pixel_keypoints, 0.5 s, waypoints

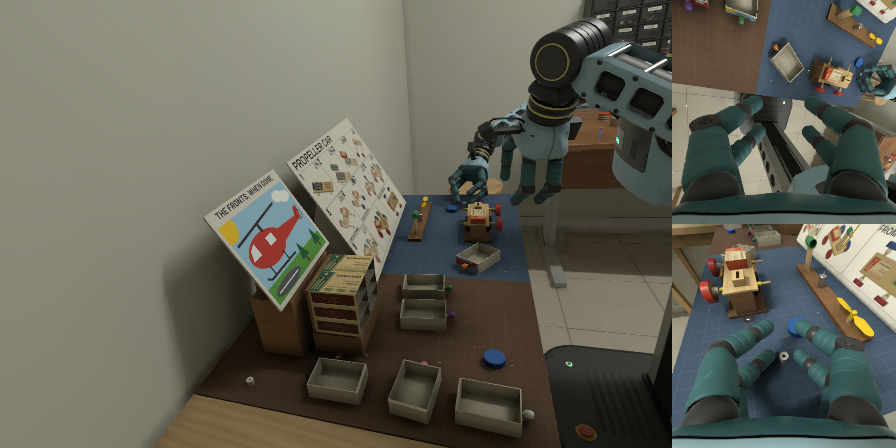R 355 -79 1069, -44 76 -48, -83 -13 55, 20, tips 19 -18 131, 19 18 131, -19 18 132, -19 -18 131. L 309 -65 640, 9 66 75, 1 -75 66, 42, tips 19 28 131, 19 -29 131, -19 -29 131, -19 29 131. Base. Camera 450, -14 -90 -41

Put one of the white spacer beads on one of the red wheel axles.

R638414501633459503621457499t500506500i500494500m500494500r500505500 L706348500678420502691461497t500500500i500500500m500500500r500501500 B500500500
